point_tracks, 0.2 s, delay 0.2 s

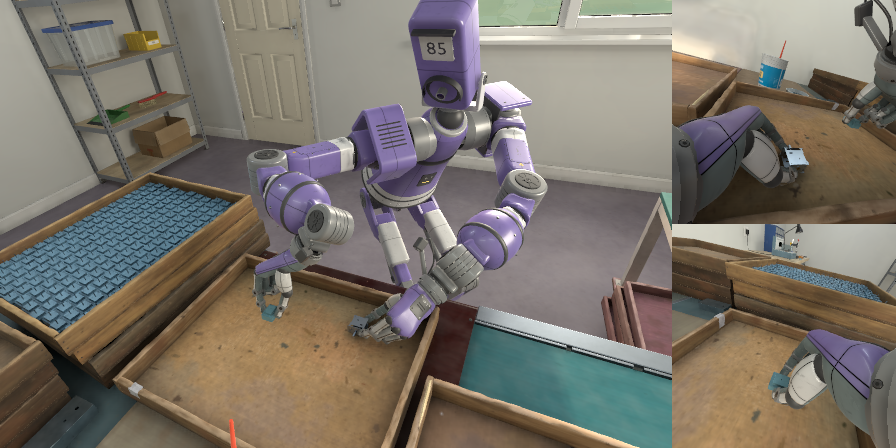R -131 172 768, -10 96 24, -89 -19 40, 10, tips 15 29 124, 16 63 125, 7 45 64, -10 43 57. L 63 208 776, -70 45 55, 35 -46 82, 15, tips 15 -25 124, 16 -67 125, 7 -43 69, -10 -40 61. Camera 1407, -8 -82 -56
0: (273.5, 251.9, 0.739)
1: (276.2, 310.3, 0.762)
2: (264.0, 306.1, 0.774)
3: (0.015, 0.029, 0.124)
4: (0.016, 0.063, 0.125)
5: (0.007, 0.045, 0.064)
6: (-0.010, 0.043, 0.057)
10: (414.1, 305.5, 0.710)
11: (368.3, 319.4, 0.791)
12: (363.4, 331.1, 0.762)
13: (0.015, -0.025, 0.124)
14: (0.016, -0.067, 0.125)
15: (0.007, -0.043, 0.069)
16: (-0.010, -0.040, 0.061)

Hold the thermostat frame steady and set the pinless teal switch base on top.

0: (300.3, 248.1, 0.737)
1: (307.0, 306.2, 0.761)
2: (297.4, 305.5, 0.764)
3: (0.017, 0.037, 0.122)
4: (0.016, 0.056, 0.123)
5: (0.007, 0.045, 0.063)
6: (-0.010, 0.043, 0.056)
10: (414.2, 305.5, 0.711)
11: (367.3, 321.8, 0.784)
12: (364.5, 328.6, 0.768)
13: (0.016, -0.038, 0.121)
14: (0.017, -0.054, 0.122)
15: (0.007, -0.043, 0.065)
16: (-0.010, -0.041, 0.058)
